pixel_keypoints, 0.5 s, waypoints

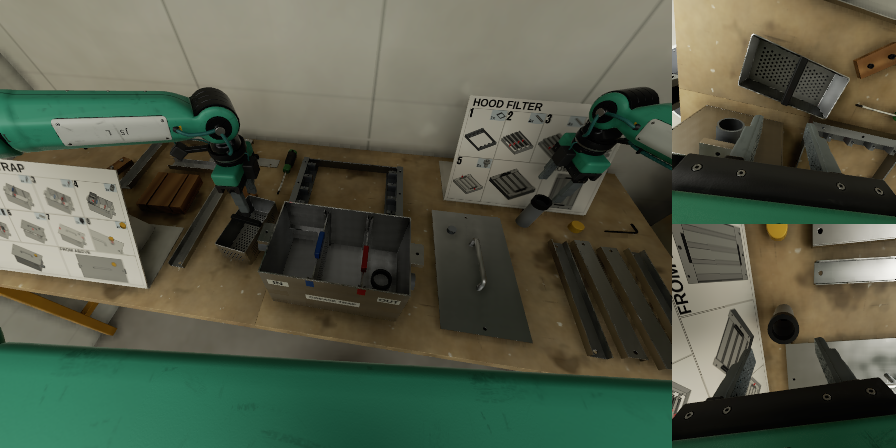R 549 -96 674, 1 59 81, -5 81 -59, 72. L -206 -61 620, 0 60 80, 9 -80 59, 49. Base. Head 3 53. Camera 639, 0 -59 -80

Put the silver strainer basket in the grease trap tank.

R748384501 L387416579411455564397486571 B500500500
